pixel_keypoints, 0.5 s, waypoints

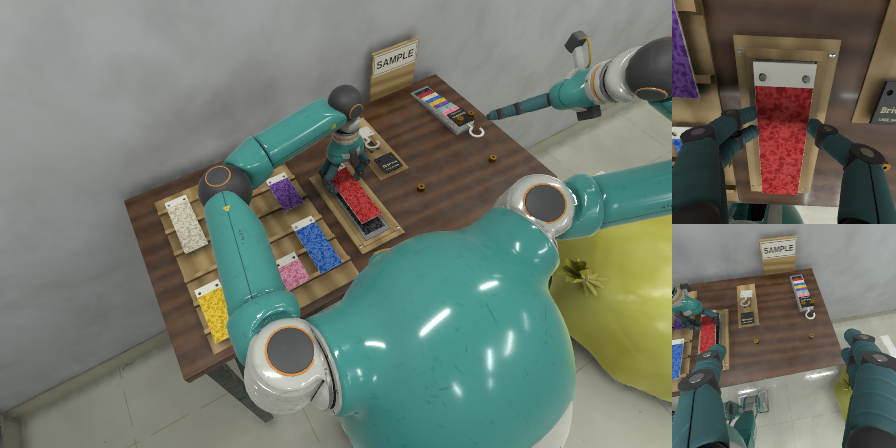R 353 -219 717, -21 -12 97, 93 -34 16, 126, tips 0 -75 146, 12 74 147, -12 74 147. L 23 -108 990, 2 57 82, 87 -41 27, 52, tips 0 33 145, 12 -36 147, -12 -36 147. Base. Camera 811, -3 -56 -83

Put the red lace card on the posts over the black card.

L508388513518433510499446514t500496499i500504499m500504499
